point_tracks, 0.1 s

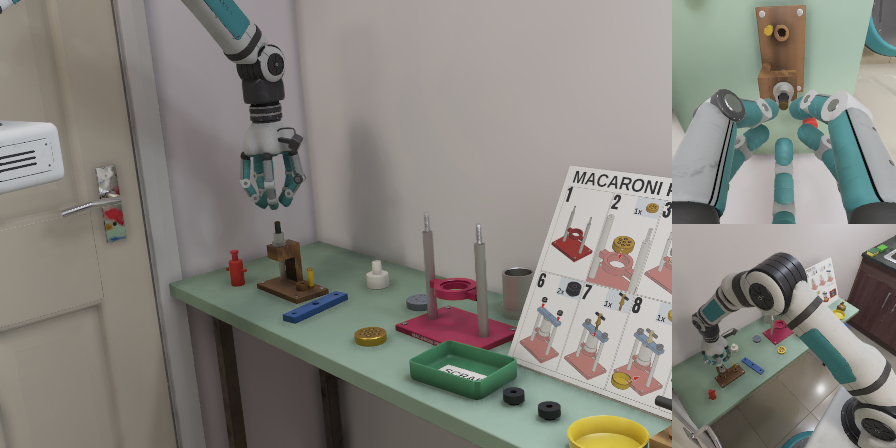R -115 -47 1671, 8 96 25, -94 -1 35, 28, tips 0 -22 146, 21 -7 146, 12 17 146, -13 18 146, -21 -7 146. Camera 542, -9 -96 -25
0: (267.3, 135.3, 1.640)
1: (285.4, 198.3, 1.662)
2: (262.3, 198.3, 1.679)
3: (0.000, -0.022, 0.146)
4: (0.021, -0.007, 0.146)
5: (0.012, 0.017, 0.146)
6: (-0.013, 0.018, 0.146)
7: (-0.021, -0.007, 0.146)

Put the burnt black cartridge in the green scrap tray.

0: (267.0, 135.5, 1.641)
1: (283.5, 198.5, 1.664)
2: (263.9, 198.5, 1.678)
3: (0.000, -0.021, 0.146)
4: (0.020, -0.007, 0.146)
5: (0.012, 0.016, 0.146)
6: (-0.013, 0.017, 0.146)
7: (-0.020, -0.007, 0.146)
